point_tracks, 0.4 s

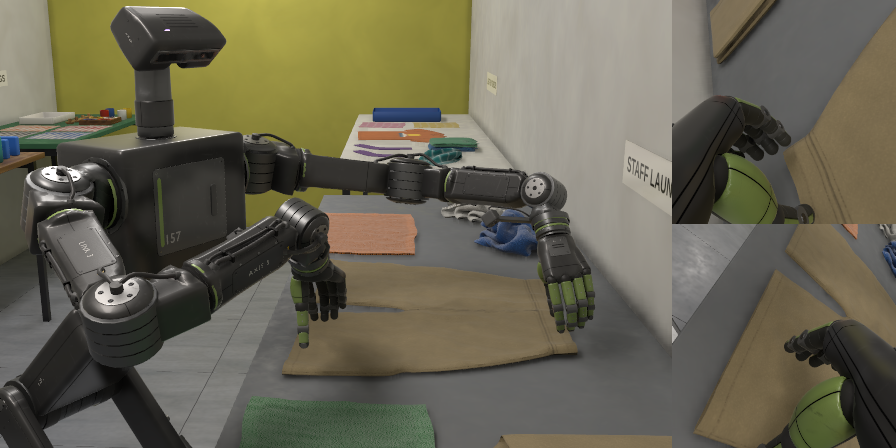R -40 166 1289, 4 97 24, 16 -24 96, 96, tips 15 -12 123, 21 106 124, 4 106 125, -13 107 122, -28 104 102. L 382 159 1371, 16 96 22, 4 -23 97, 57, tips 15 -11 125, 21 -83 126, 4 -83 125, -12 -84 122, -27 -85 109. Base. Camera 539, -1 -97 -24
0: (306.6, 254.4, 1.260)
1: (303.1, 339.6, 1.234)
2: (316.9, 313.2, 1.345)
3: (0.015, -0.012, 0.123)
4: (0.021, 0.106, 0.124)
5: (0.004, 0.106, 0.125)
6: (-0.013, 0.107, 0.122)
7: (-0.028, 0.104, 0.102)
10: (551.2, 249.0, 1.345)
11: (553.0, 308.4, 1.408)
12: (563.3, 323.8, 1.334)
13: (0.015, -0.011, 0.125)
14: (0.021, -0.083, 0.126)
15: (0.004, -0.083, 0.125)
16: (-0.012, -0.084, 0.122)
17: (-0.027, -0.085, 0.109)
base: (0.000, 0.000, 0.000)

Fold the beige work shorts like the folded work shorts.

0: (304.4, 253.9, 1.265)
1: (298.9, 338.7, 1.238)
2: (311.9, 312.5, 1.350)
10: (551.2, 249.0, 1.344)
11: (553.0, 308.4, 1.408)
12: (563.3, 323.8, 1.333)
15: (0.004, -0.082, 0.125)
